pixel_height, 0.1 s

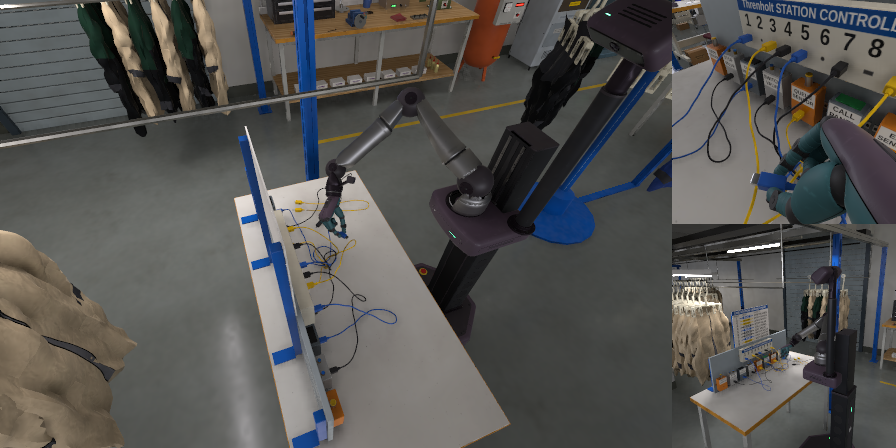R 29 931 751, 44 79 -43, -70 1 -71, 4, tips 15 31 124, 17 57 126, 7 45 63, -10 43 56, -22 41 51. Base. Camera 1087, 1 76 65, 100 -1 0

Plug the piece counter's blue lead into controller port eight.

R330235175499552500496t501515496i502485495m500500500r500499500l501500501 B500500500
